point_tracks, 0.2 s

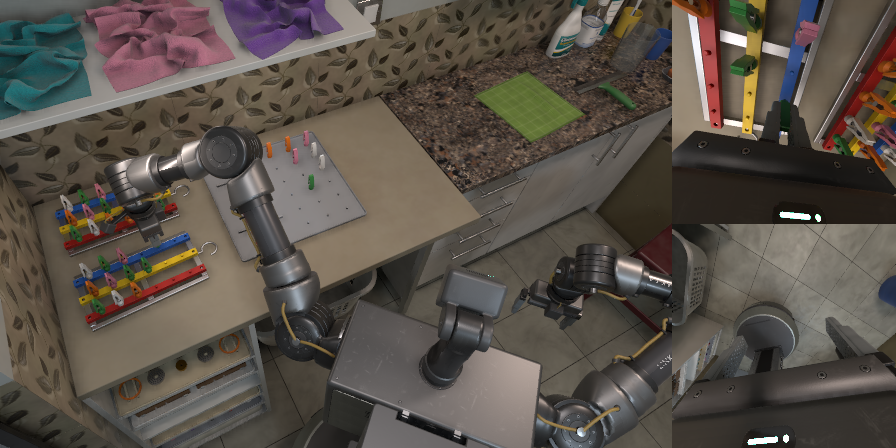R 510 231 1217, -6 58 81, 94 31 -16, 110. L -463 39 1237, -6 58 81, -52 -71 47, 11. Base. Camera 1977, 6 -58 -81
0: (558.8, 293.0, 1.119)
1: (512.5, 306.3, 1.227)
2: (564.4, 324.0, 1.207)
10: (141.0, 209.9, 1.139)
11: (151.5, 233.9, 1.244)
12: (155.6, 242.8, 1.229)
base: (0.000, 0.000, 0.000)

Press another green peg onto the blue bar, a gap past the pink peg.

0: (558.7, 292.9, 1.119)
1: (512.4, 306.3, 1.227)
2: (564.4, 323.9, 1.207)
10: (141.8, 210.5, 1.145)
11: (152.8, 235.9, 1.247)
12: (155.5, 241.6, 1.237)
